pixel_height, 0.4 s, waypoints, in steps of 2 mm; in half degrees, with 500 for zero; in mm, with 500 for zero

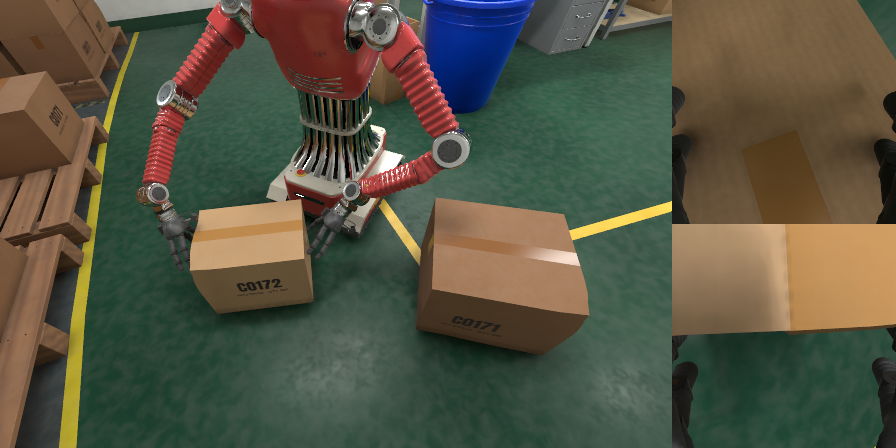R -536 872 614, 30 89 -35, 8 -38 -92, 126, tips 14 -73 147, 18 75 146, -18 74 147, -18 -74 147. L -116 881 658, -66 67 -34, 10 -36 -93, 126, tips 18 74 146, 18 -74 146, -18 -76 146, -18 76 145. Camera 1092, -3 77 64, 100 4 0

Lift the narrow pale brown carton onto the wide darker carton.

R198251116500496498500t505498500i500499501 L306239115500501502500t500500500i500500500m500503501r500497501
